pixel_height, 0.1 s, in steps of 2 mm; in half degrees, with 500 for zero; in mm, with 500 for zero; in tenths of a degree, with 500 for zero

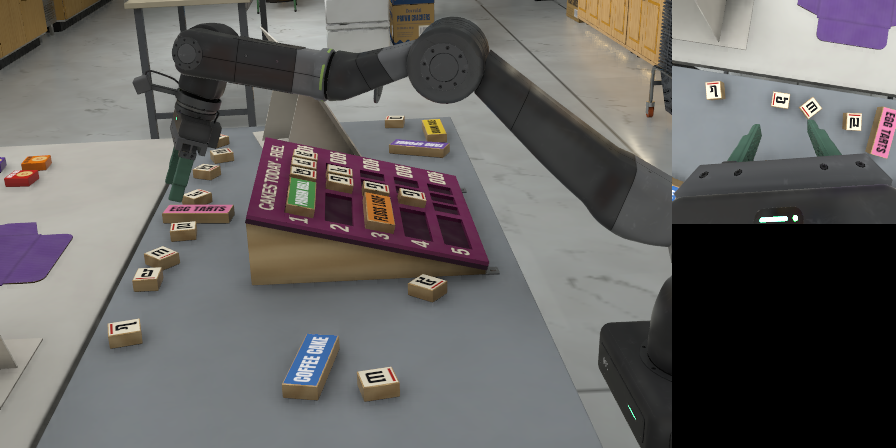R -279 459 1326, -35 93 -5, -24 -3 97, 66. Base. Camera 1424, -2 38 93, 100 5 0

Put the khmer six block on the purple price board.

R149214461498517502500 B500500500
